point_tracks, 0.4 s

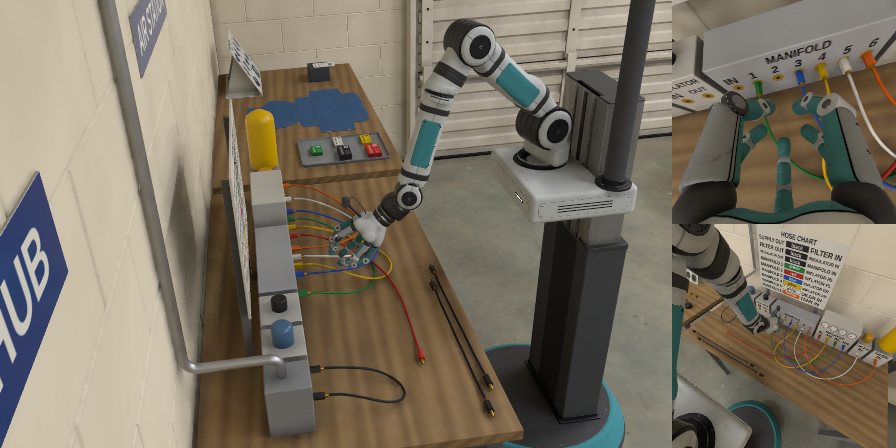R 11 83 1850, -71 64 29, 60 34 72, 44, tips 0 -30 146, 28 -9 146, 18 25 147, -18 24 146, -29 -10 146. Base. Camera 1118, -5 -87 -49
0: (371.0, 225.3, 1.815)
1: (331.8, 249.9, 1.826)
2: (346.0, 257.3, 1.873)
3: (0.000, -0.030, 0.146)
4: (0.028, -0.009, 0.146)
5: (0.018, 0.025, 0.147)
6: (-0.018, 0.024, 0.146)
7: (-0.029, -0.010, 0.146)
base: (0.000, 0.000, 0.000)

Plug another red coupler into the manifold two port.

0: (385.2, 233.5, 1.748)
1: (356.3, 272.2, 1.748)
2: (368.6, 272.3, 1.803)
4: (0.029, -0.009, 0.146)
6: (-0.018, 0.025, 0.147)
7: (-0.029, -0.009, 0.146)
